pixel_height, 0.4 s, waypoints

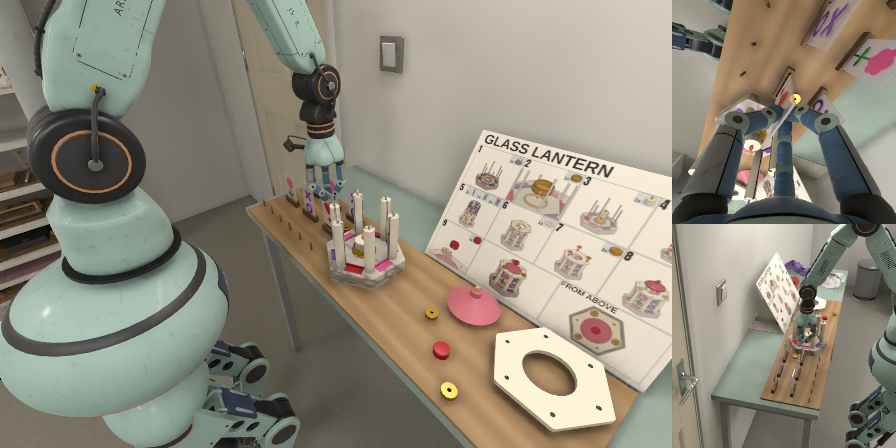R -49 382 667, 0 100 0, 82 0 58, 0, tips 0 -9 146, 5 4 146, -5 4 146. Base. Camera 513, -4 58 81, 100 7 0

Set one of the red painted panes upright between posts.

R330147251500489501528t500524485i472483475m527483476
